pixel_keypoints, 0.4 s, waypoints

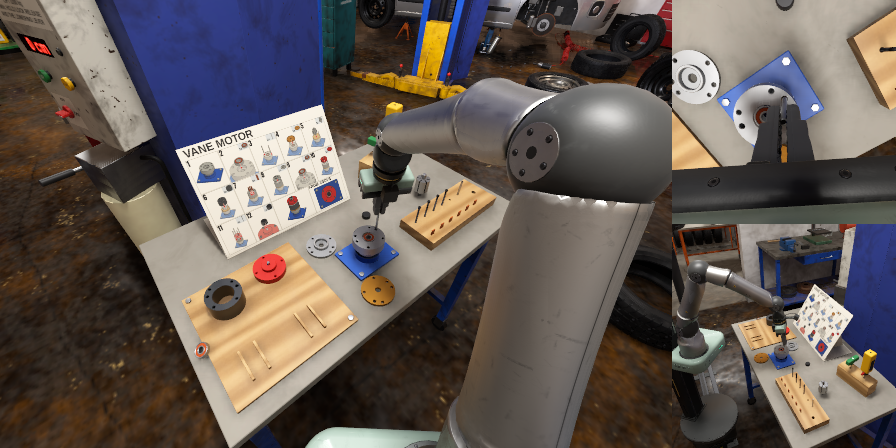R 106 -37 746, -3 57 82, 98 -13 13, 5. Base. Head 2 45. Camera 645, 0 -70 -71

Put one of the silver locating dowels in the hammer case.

R549434518538484517545483515 B500500500 E499500
